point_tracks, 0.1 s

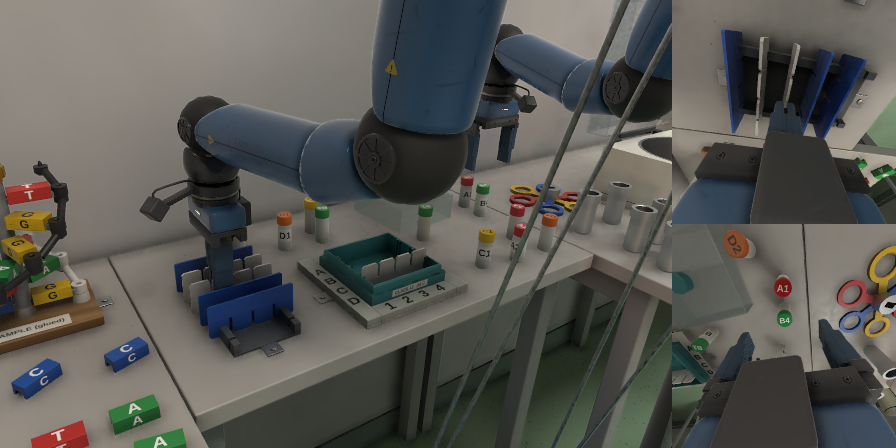R 309 -132 1086, -3 91 42, 84 -21 51, 94. L -167 76 772, -2 91 42, 54 37 -76, 2. Base. Camera 452, 3 -91 -42
0: (495.0, 99.6, 1.035)
1: (466.3, 162.7, 1.057)
2: (504.7, 154.5, 1.115)
10: (214.4, 199.1, 0.721)
11: (223.1, 278.7, 0.763)
12: (217.4, 272.1, 0.780)
base: (0.000, 0.000, 0.000)

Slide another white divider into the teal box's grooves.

10: (213.6, 189.0, 0.715)
11: (222.2, 269.5, 0.758)
12: (216.9, 263.6, 0.773)
